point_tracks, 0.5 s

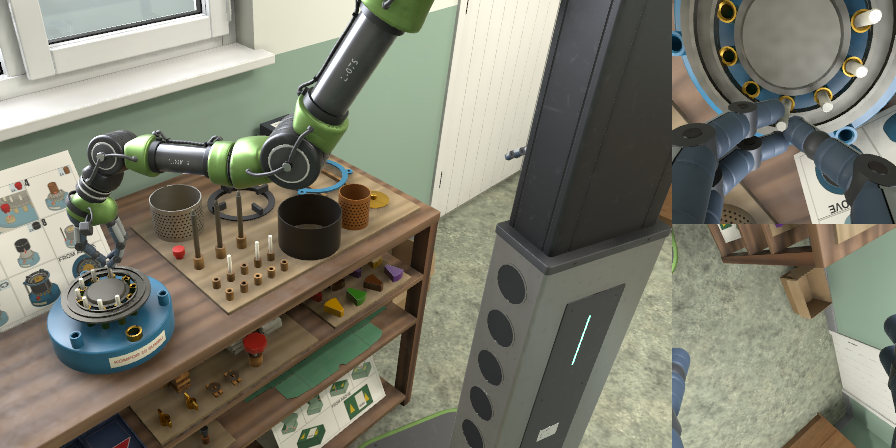R 428 -91 1359, -29 41 87, -39 -88 28, 126, tips 0 -75 146, 12 74 147, -12 74 147. L -453 68 1219, 6 85 52, -99 10 -5, 0, tips 0 8 145, 12 -8 147, -12 -3 145. Base. Camera 909, 3 -82 -57
0: (562.1, 154.1, 1.255)
1: (544.9, 210.4, 1.338)
2: (513.4, 153.5, 1.380)
3: (0.000, -0.075, 0.146)
4: (0.012, 0.074, 0.147)
5: (-0.012, 0.074, 0.147)
10: (90.2, 204.9, 1.156)
11: (101.1, 257.9, 1.219)
12: (111.3, 256.9, 1.220)
13: (0.000, 0.008, 0.145)
14: (0.012, -0.008, 0.147)
15: (-0.012, -0.003, 0.145)
base: (0.000, 0.000, 0.000)

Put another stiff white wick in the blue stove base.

10: (91.9, 211.8, 1.165)
11: (102.6, 264.1, 1.227)
12: (112.8, 263.1, 1.228)
13: (0.000, 0.002, 0.143)
14: (0.012, 0.002, 0.142)
15: (-0.012, -0.002, 0.144)
